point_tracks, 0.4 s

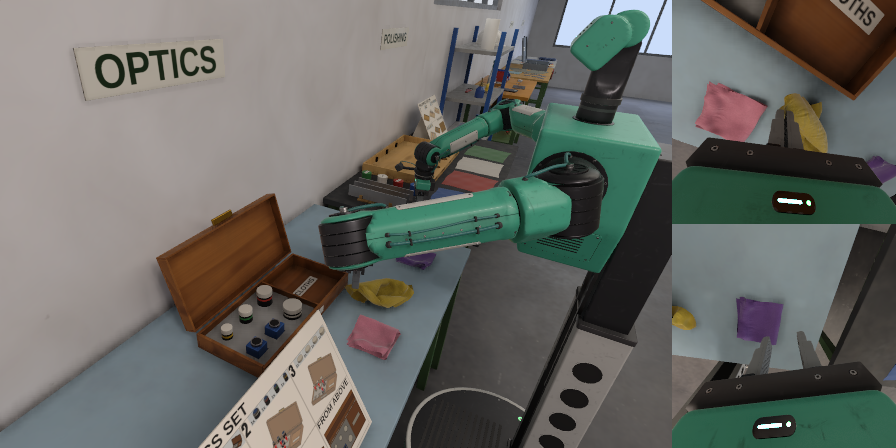R 303 -62 1504, -7 87 48, 13 -47 87, 38. L 58 177 1204, -5 87 49, 13 -48 87, 2. Base. Camera 829, 6 -87 -48
0: (422.2, 176.3, 1.446)
1: (416.9, 209.7, 1.478)
2: (416.2, 202.9, 1.529)
10: (357.8, 248.5, 1.145)
11: (354.9, 280.1, 1.213)
12: (354.3, 284.6, 1.194)
base: (0.000, 0.000, 0.000)

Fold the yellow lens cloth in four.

10: (350.2, 255.9, 1.144)
11: (347.6, 287.2, 1.211)
12: (346.9, 291.8, 1.193)
